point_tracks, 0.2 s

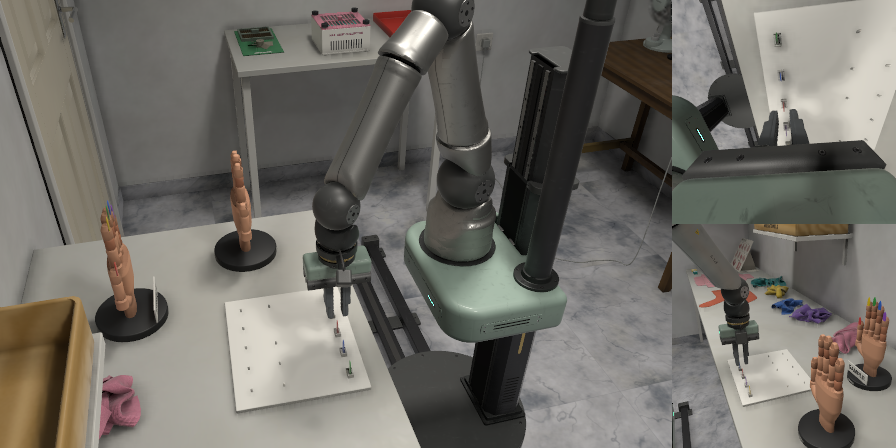R 2 154 1120, 1 82 57, -98 13 -17, 16. Camera 841, 0 -82 -58
0: (335.8, 255.8, 1.051)
1: (345.8, 306.6, 1.123)
2: (326.5, 309.6, 1.117)

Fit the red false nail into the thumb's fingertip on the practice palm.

0: (335.5, 263.9, 1.062)
1: (345.5, 313.7, 1.134)
2: (326.4, 316.7, 1.128)
